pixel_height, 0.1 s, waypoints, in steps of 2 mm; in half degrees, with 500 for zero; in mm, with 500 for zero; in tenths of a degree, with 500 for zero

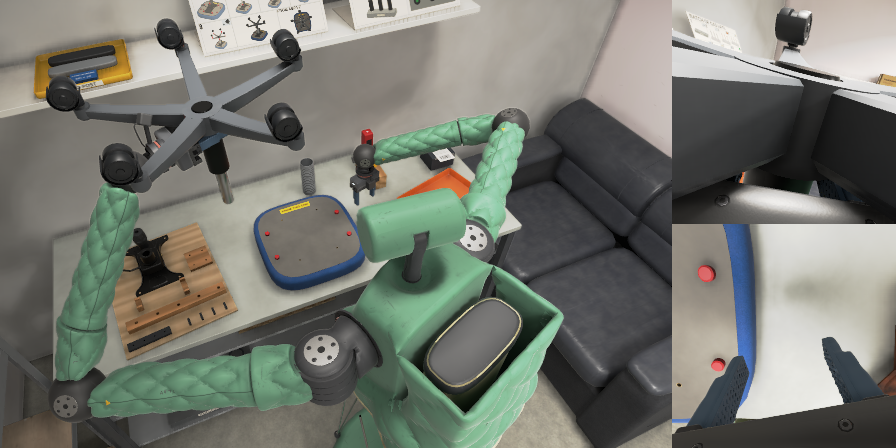R 79 1301 1328, 1 100 -1, 79 0 61, 68. L -281 614 861, 77 -7 64, 64 0 -77, 49. Base. Camera 2251, -2 74 67, 100 3 0

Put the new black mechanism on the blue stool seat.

R332195476500466500500 L215124821500500500490 B500500500
